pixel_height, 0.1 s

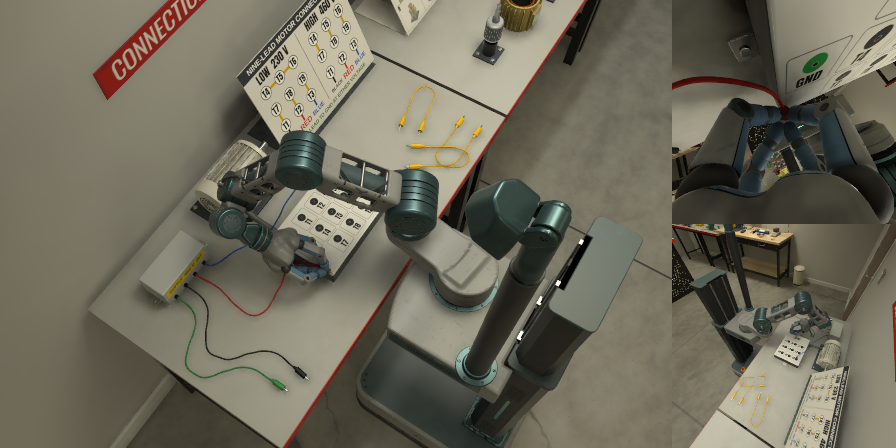R -102 1471 636, 77 62 -17, 64 -77 8, 8, tips 0 -18 156, 18 0 156, 0 10 153, -10 0 153. Base. Camera 1539, -4 89 46, 100 5 0

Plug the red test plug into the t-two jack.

R320268068500500500492t500503499i494500498m500500501r500500501 B500500500
